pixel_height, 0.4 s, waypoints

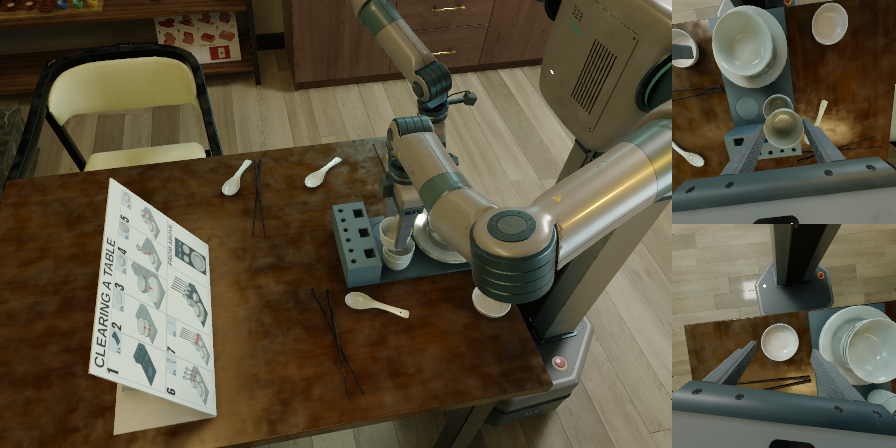R 274 950 975, 20 98 -2, -8 0 -100, 101. L 143 885 717, 0 100 -1, 20 -1 -98, 70. Base. Camera 1039, 1 77 64, 100 -2 0

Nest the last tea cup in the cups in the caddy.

R438169068500501500500 L401225145500504499489 B500500500
